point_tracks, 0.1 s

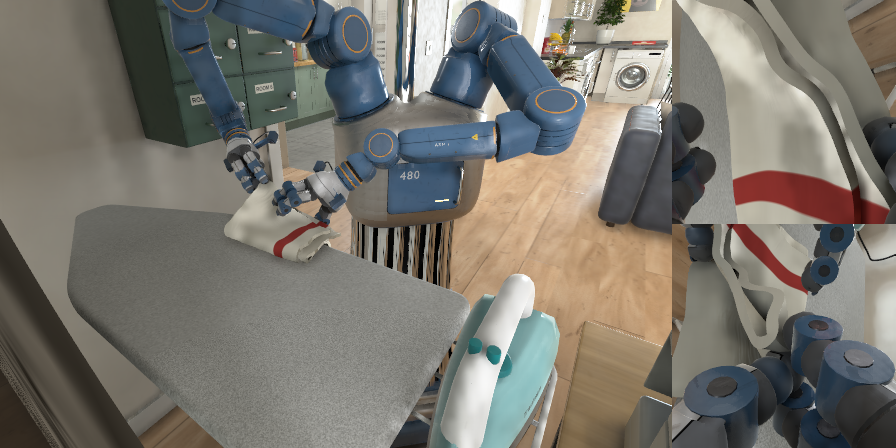R -174 -92 801, 42 78 -47, -30 -37 -88, 0, tips 0 -1 113, 20 8 120, -18 0 116. L -79 -20 766, -79 59 16, 47 42 78, 82, tips 0 53 116, 15 -51 117, -15 -51 118. Camera 1254, -4 -89 -46
0: (239.0, 143.9, 0.857)
1: (257.8, 183.1, 0.810)
2: (253.3, 178.8, 0.792)
3: (0.000, -0.001, 0.113)
4: (0.020, 0.008, 0.120)
5: (-0.018, 0.000, 0.116)
10: (343.0, 178.4, 0.746)
11: (310.1, 223.5, 0.805)
12: (283.3, 202.2, 0.726)
13: (0.000, 0.053, 0.116)
14: (0.015, -0.051, 0.117)
15: (-0.015, -0.051, 0.118)

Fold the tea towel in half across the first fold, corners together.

0: (239.0, 144.0, 0.857)
1: (257.8, 183.1, 0.810)
2: (253.3, 178.8, 0.792)
3: (0.000, 0.009, 0.106)
4: (0.015, -0.005, 0.112)
5: (-0.015, -0.005, 0.112)
10: (342.2, 175.6, 0.733)
11: (308.9, 221.8, 0.792)
12: (281.3, 199.7, 0.713)
15: (-0.015, -0.052, 0.118)
